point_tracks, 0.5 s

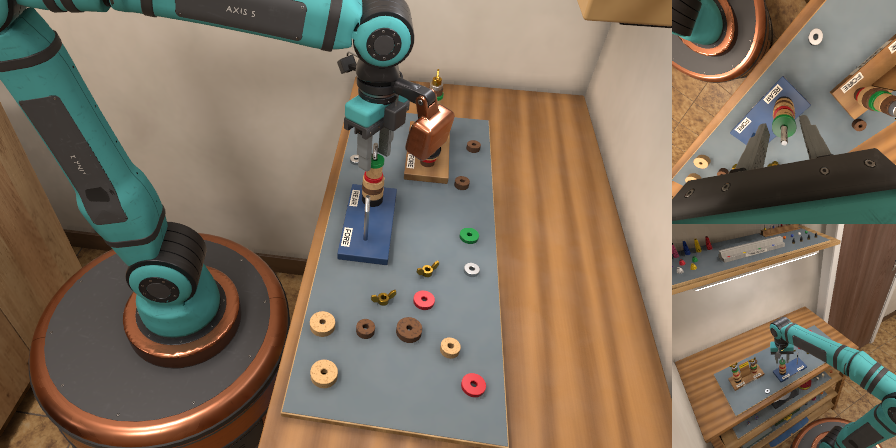R 66 -117 941, 0 71 71, 66 -53 53, 43. Camera 712, 0 -71 -71
0: (377.7, 92.7, 0.856)
1: (362.0, 163.2, 0.924)
2: (385.2, 146.0, 0.958)

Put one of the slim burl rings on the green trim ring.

0: (391.8, 53.3, 0.825)
1: (374.4, 129.2, 0.893)
2: (398.0, 112.7, 0.927)
